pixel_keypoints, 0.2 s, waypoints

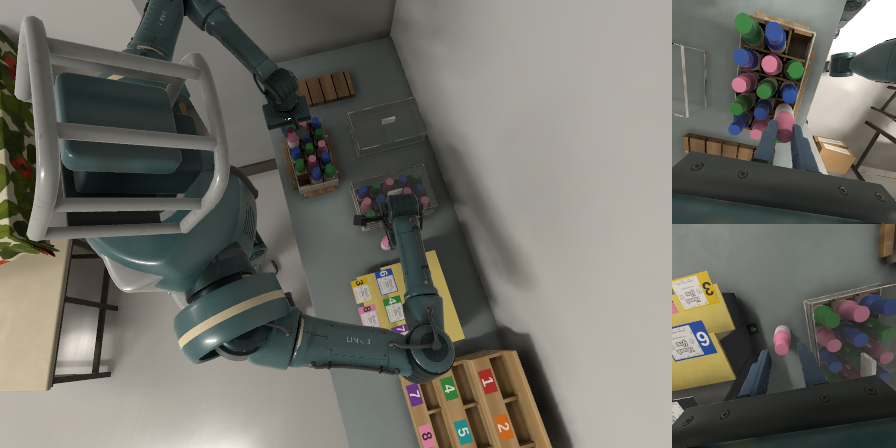R 137 26 1098, 0 28 96, -27 -93 27, 37. L -121 -249 1160, 1 27 96, -96 26 -7, 20. Base. Camera 1973, 0 -28 -96

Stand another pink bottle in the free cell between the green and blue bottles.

R559495503 L449326503450362503457360502 B500500500
